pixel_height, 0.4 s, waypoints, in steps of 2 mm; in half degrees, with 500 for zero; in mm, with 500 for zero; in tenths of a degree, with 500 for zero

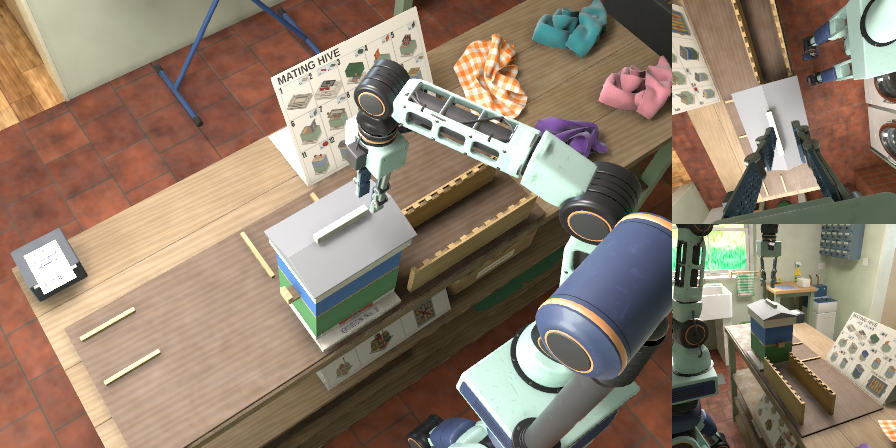R 81 1114 731, -1 100 -1, 57 0 -82, 30. Base. Camera 2403, 1 86 51, 100 -2 0

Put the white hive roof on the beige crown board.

done
